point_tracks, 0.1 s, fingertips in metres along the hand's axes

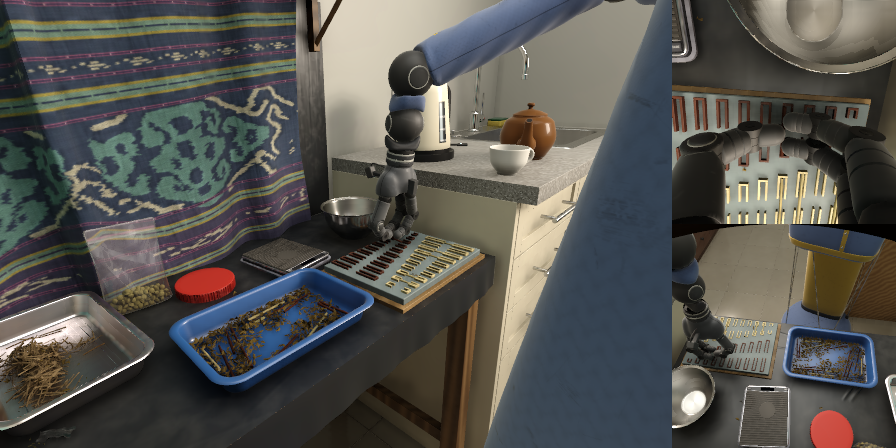R 127 30 914, -6 90 42, 71 -26 66, 0, tips 0 -10 159, 15 8 161, -15 8 160. Base. Camera 385, -4 -94 -34
0: (395.1, 187.7, 0.863)
1: (386.3, 236.8, 0.907)
2: (391.5, 234.4, 0.921)
3 thumb: (0.000, -0.010, 0.159)
4 index: (0.015, 0.008, 0.161)
5 middle: (-0.015, 0.008, 0.160)
base: (0.000, 0.000, 0.000)

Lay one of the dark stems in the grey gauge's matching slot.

0: (396.8, 191.2, 0.866)
1: (387.9, 239.8, 0.911)
2: (393.1, 237.4, 0.924)
3 thumb: (0.000, -0.007, 0.157)
4 index: (0.015, 0.005, 0.159)
5 middle: (-0.015, 0.006, 0.159)
